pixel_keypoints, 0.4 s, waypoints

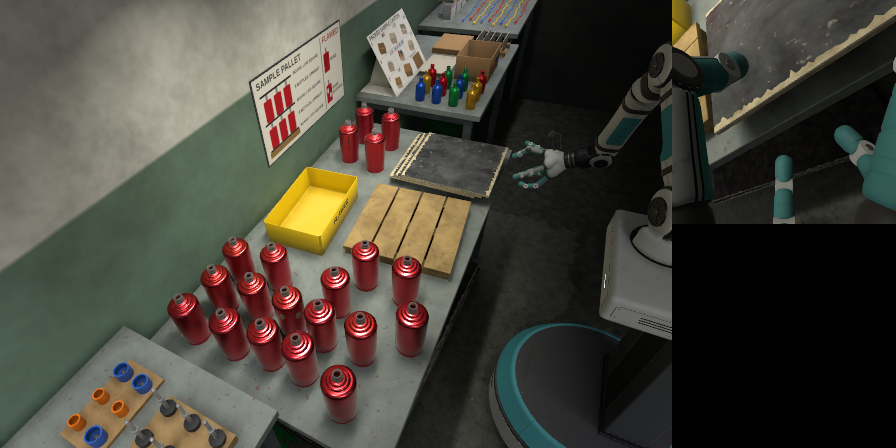R 678 -204 1501, -74 9 66, 48 77 43, 94, tips 0 -55 147, 113 -37 129, 32 45 147, -32 45 147, -113 -37 129. Base. Camera 1040, -8 -72 -69

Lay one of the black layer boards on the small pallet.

R714407515676404519682431509t500518500i500500500m489484500r511485500l500500500 B500500500
